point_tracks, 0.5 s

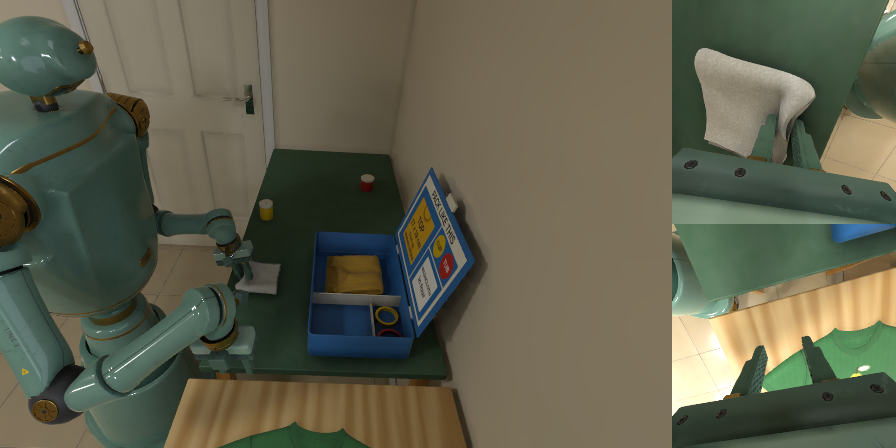R -208 299 741, 4 75 66, 100 -1 -5, 45. L -287 165 1127, 20 79 57, -98 15 14, 21. Base. Camera 1597, 5 -80 -59
0: (220.7, 334.9, 0.662)
1: (220.0, 366.0, 0.743)
2: (250.6, 366.2, 0.740)
10: (230.5, 246.3, 1.059)
11: (238.5, 275.8, 1.130)
12: (250.6, 274.1, 1.125)
base: (0.000, 0.000, 0.000)

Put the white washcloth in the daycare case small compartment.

0: (220.9, 334.9, 0.662)
1: (220.1, 366.0, 0.743)
2: (250.8, 366.2, 0.740)
10: (231.9, 246.8, 1.061)
11: (241.0, 276.1, 1.131)
12: (250.3, 274.8, 1.127)
